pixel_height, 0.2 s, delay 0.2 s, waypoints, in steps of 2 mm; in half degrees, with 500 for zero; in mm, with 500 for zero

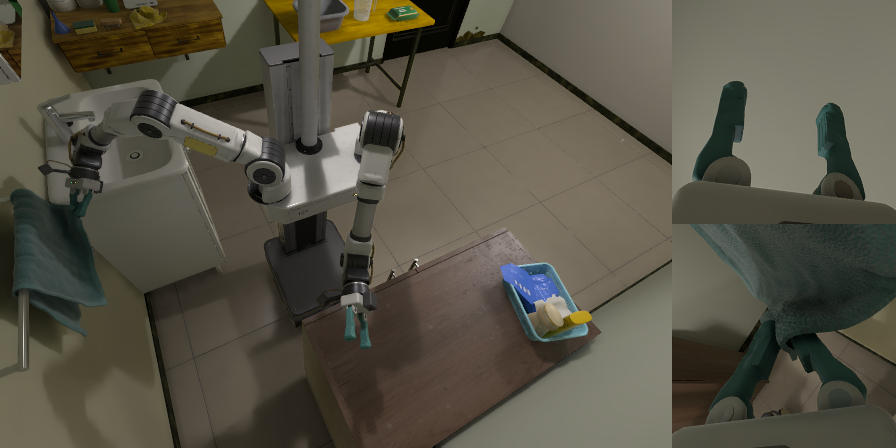R -654 773 529, -7 48 -87, -93 29 24, 2. L 99 728 193, -1 -4 -100, 58 82 -3, 57. Camera 1741, 6 83 56, 100 -7 0

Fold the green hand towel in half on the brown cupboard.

R084199519494496472498 L325332507495523473500
